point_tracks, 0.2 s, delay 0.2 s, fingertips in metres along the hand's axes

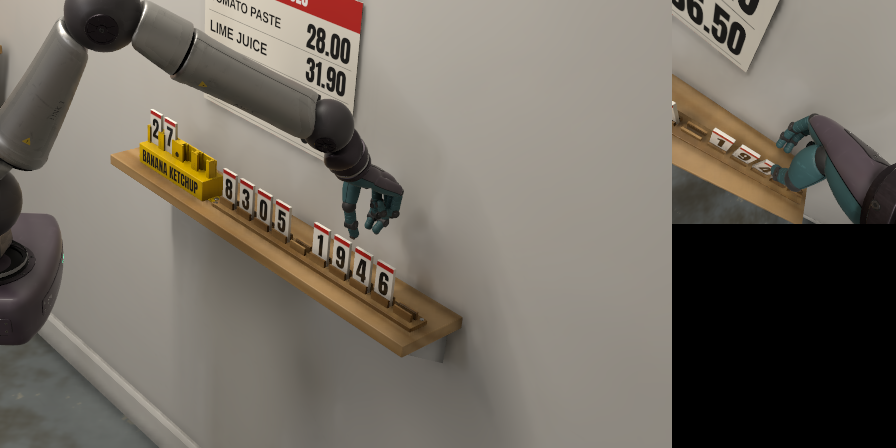R 45 5 1644, -8 88 46, 73 -26 63, 26, tips 16 26 124, 24 67 125, 6 67 125, -10 40 66, -21 39 60. Camera 1737, 8 -88 -47
0: (370.2, 158.2, 1.589)
1: (352.9, 230.0, 1.630)
2: (373.2, 222.5, 1.659)
3 thumb: (0.016, 0.026, 0.124)
4 index: (0.024, 0.067, 0.125)
5 middle: (0.006, 0.067, 0.125)
6 ring: (-0.010, 0.040, 0.066)
7 little: (-0.021, 0.039, 0.060)

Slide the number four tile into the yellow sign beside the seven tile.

0: (374.3, 170.8, 1.589)
1: (357.2, 242.3, 1.630)
2: (377.4, 234.6, 1.658)
3 thumb: (0.016, 0.027, 0.124)
6 ring: (-0.010, 0.041, 0.065)
